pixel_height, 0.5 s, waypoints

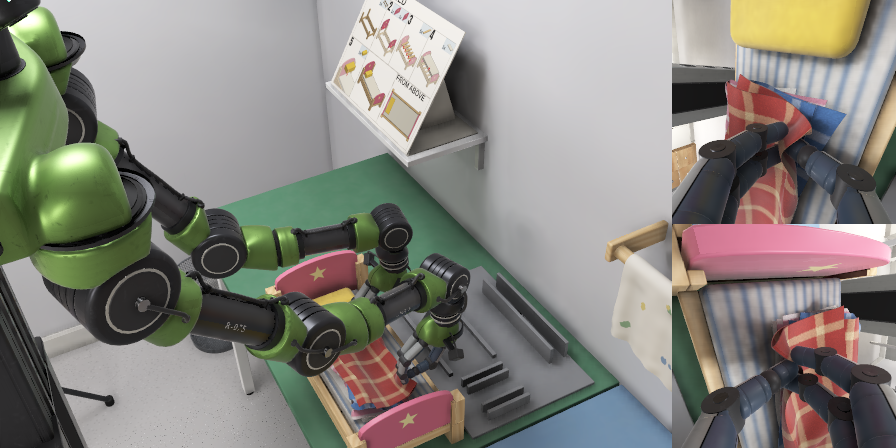R 49 1171 1021, -55 80 -25, -73 -60 -33, 0, tips 0 3 142, 12 14 144, -12 1 146. L -36 1167 1170, -52 80 -28, 71 60 38, 0, tips 0 7 146, 12 -5 147, -12 -4 148. Base. Camera 1292, -5 61 79, 100 8 0

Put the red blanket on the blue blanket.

R408375117500500500501t500515490i500492497m500482491 L363321123t500475485i500519490m500521488 B500500500
